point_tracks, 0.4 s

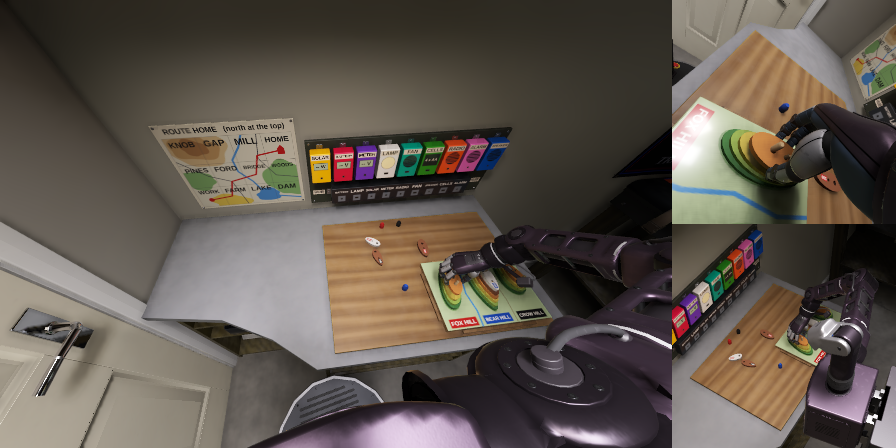R 345 163 646, 5 67 74, -99 -6 13, 32, tips 10 19 107, 21 63 106, 2 64 105, -11 71 102, -23 73 92. Base. Head -17 50. Camera 681, 0 -64 -77
0: (471.4, 256.5, 0.557)
1: (464.3, 280.5, 0.643)
2: (445.2, 278.8, 0.649)
3: (0.010, 0.019, 0.107)
4: (0.021, 0.063, 0.106)
5: (0.002, 0.064, 0.105)
6: (-0.011, 0.071, 0.102)
7: (-0.023, 0.073, 0.092)
base: (0.000, 0.000, 0.000)
head: (-0.297, 0.871)

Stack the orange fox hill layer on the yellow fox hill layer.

0: (469.5, 258.3, 0.564)
1: (460.1, 281.5, 0.651)
2: (446.5, 280.3, 0.655)
3: (0.011, 0.042, 0.101)
4: (0.020, 0.052, 0.104)
5: (0.003, 0.052, 0.102)
7: (-0.023, 0.073, 0.091)
